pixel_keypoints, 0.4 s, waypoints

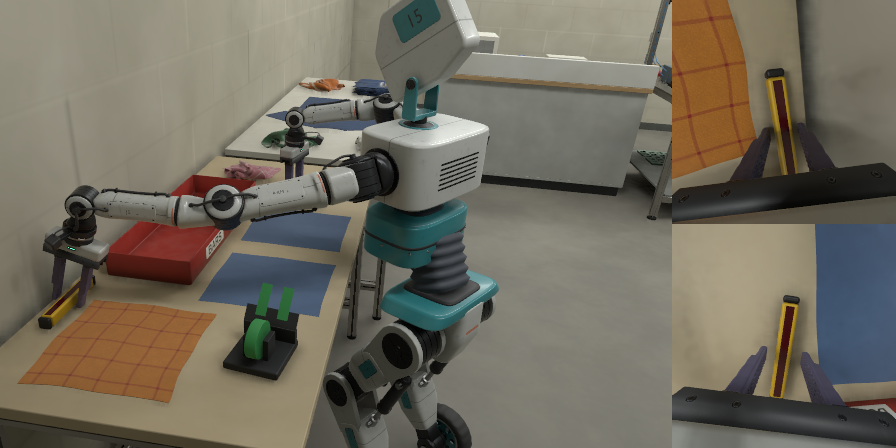R -145 -113 1968, -5 91 42, -39 37 -85, 60. L -628 172 1341, -32 85 43, -94 -34 -3, 48. Base. Camera 770, 5 -91 -42

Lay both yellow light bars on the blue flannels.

R458411506462454508451466504 L241546500223602501246615501 B501500500
